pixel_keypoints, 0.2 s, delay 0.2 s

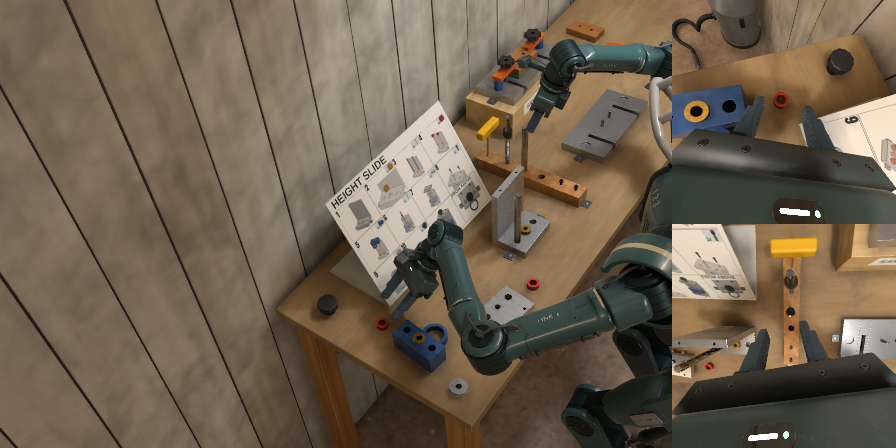R 477 -248 1961, -14 57 81, 45 -69 56, 42. L 127 179 1844, -52 74 43, -34 -64 68, 52. Base. Camera 1531, -15 -68 -72

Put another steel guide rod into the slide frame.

R713292507691355507699332507 L584560500 B500500500
